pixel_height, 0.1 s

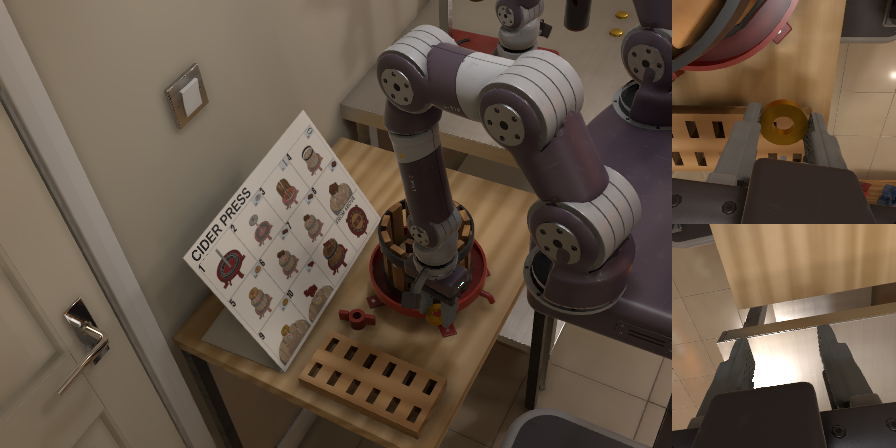R 227 967 1192, 0 100 0, -86 0 51, 55. L 44 1082 815, -1 100 1, 75 1 -66, 38. Base. Camera 1219, -9 72 69, 99 12 0

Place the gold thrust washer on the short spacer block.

R513109253500500500500 L433276190500500499490 B500500500
